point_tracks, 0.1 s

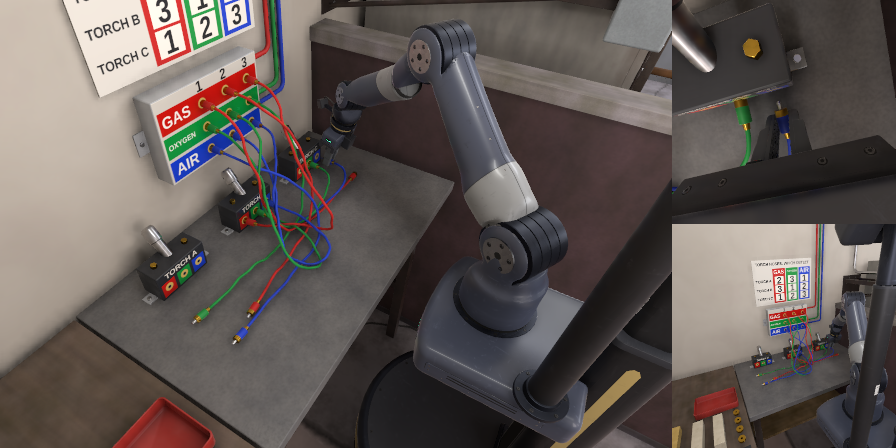R -20 -186 1234, -28 59 76, 51 -58 64, 15. Base. Camera 748, 3 -73 -69
0: (340.0, 126.3, 1.143)
1: (324.8, 161.1, 1.223)
2: (331.1, 155.2, 1.245)
base: (0.000, 0.000, 0.000)

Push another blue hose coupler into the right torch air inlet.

0: (338.7, 125.8, 1.145)
1: (325.0, 159.3, 1.229)
2: (328.6, 155.9, 1.242)
